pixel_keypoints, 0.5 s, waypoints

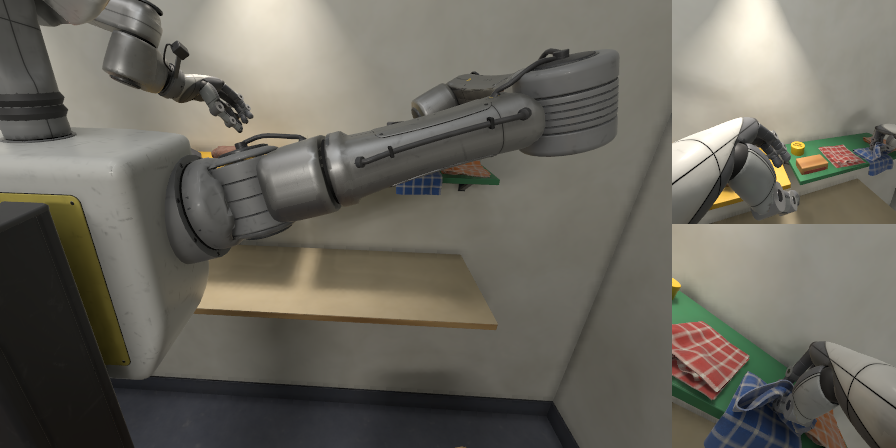R 224 -173 932, 10 70 71, 17 -72 68, 0, tips 17 43 134, 26 55 136, 3 49 134, -11 49 130. L -215 -236 781, 64 63 45, -7 63 -78, 41, tips 14 -22 134, 25 -80 135, 7 -80 135, -11 -80 131. Base. Camera 622, 2 -91 -42

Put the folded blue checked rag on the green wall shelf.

R584350495581415490581405497t504534482i494477489m503491495r500502501 L363280500401354497409336503t500500500i500500500 B500500500
